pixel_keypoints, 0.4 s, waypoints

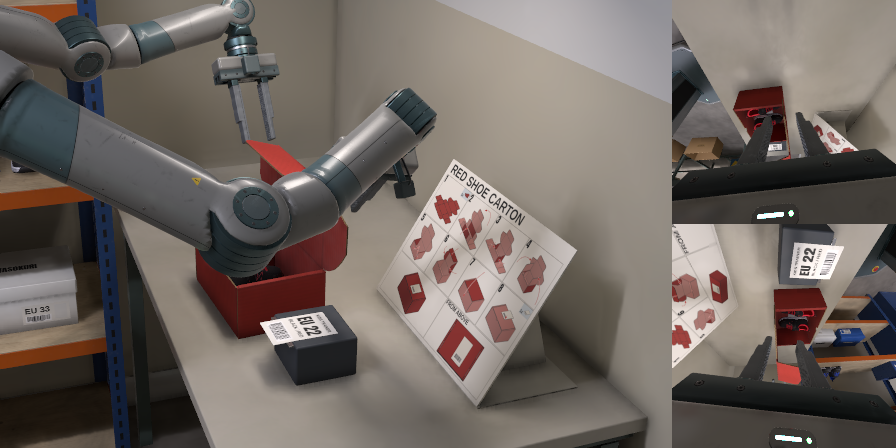R 8 -37 1576, -37 45 81, -92 -5 -39, 45. L -161 -182 1936, 19 98 -5, 89 -15 43, 44. Base. Camera 898, 3 -91 -42

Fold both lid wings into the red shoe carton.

R535415506532478502498486502 L412280497436363496407367497 B500500500
